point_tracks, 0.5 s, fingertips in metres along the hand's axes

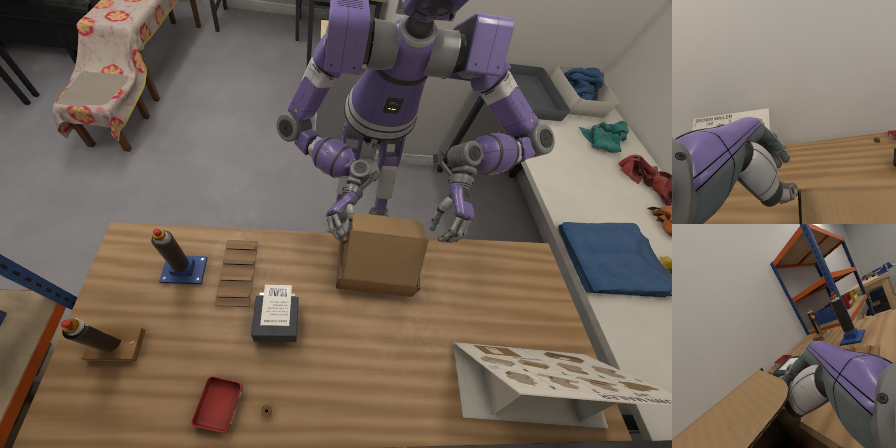R 32 40 916, 21 97 -11, -89 14 -43, 0, tips 19 40 124, 24 56 127, 4 51 125, -11 48 120. L 282 22 855, -47 76 44, -31 -61 73, 31, tips 15 -24 124, 21 -70 125, 4 -70 125, -13 -70 122. Base. Camera 937, 12 -53 -84
0: (337.2, 197.4, 0.929)
1: (348.8, 235.9, 0.920)
2: (342.8, 237.0, 0.911)
3 thumb: (0.019, 0.040, 0.124)
4 index: (0.024, 0.056, 0.127)
5 middle: (0.004, 0.051, 0.125)
6 ring: (-0.011, 0.048, 0.120)
10: (465.8, 196.0, 0.802)
11: (432.5, 225.3, 0.873)
12: (442.5, 236.9, 0.837)
13 thumb: (0.015, -0.024, 0.124)
14 index: (0.021, -0.070, 0.125)
15 middle: (0.004, -0.070, 0.125)
16 ring: (-0.013, -0.070, 0.122)
base: (0.000, 0.000, 0.000)

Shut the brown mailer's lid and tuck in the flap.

0: (337.1, 198.3, 0.930)
1: (349.0, 236.7, 0.923)
2: (342.9, 238.0, 0.914)
3 thumb: (0.017, 0.066, 0.111)
4 index: (0.019, 0.034, 0.118)
5 middle: (0.005, 0.046, 0.122)
10: (441.9, 205.0, 0.755)
11: (415.1, 230.3, 0.851)
12: (418.5, 243.9, 0.815)
